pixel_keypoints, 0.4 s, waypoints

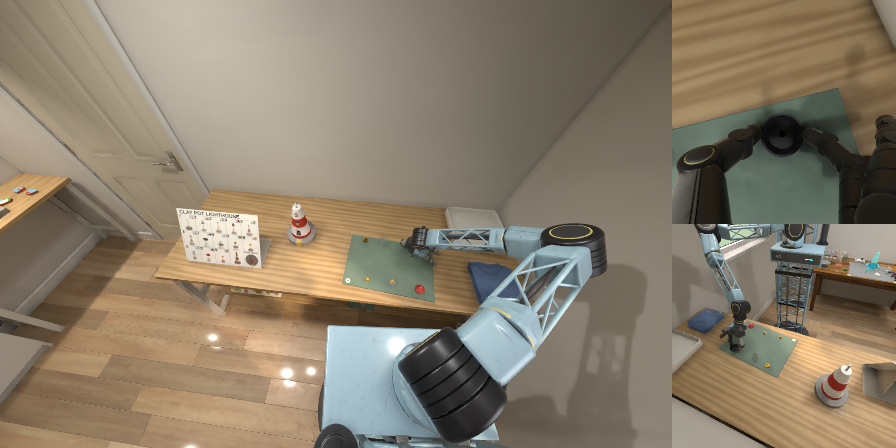R 434 142 1240, 22 27 94, 87 38 -31, 55, tips 0 -42 176, 30 119 162, 0 36 178, -30 117 163. Camera 1090, 0 -63 -78

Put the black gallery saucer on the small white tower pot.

R574520466566523467577530472t500509498i500487509m500488497r500487508
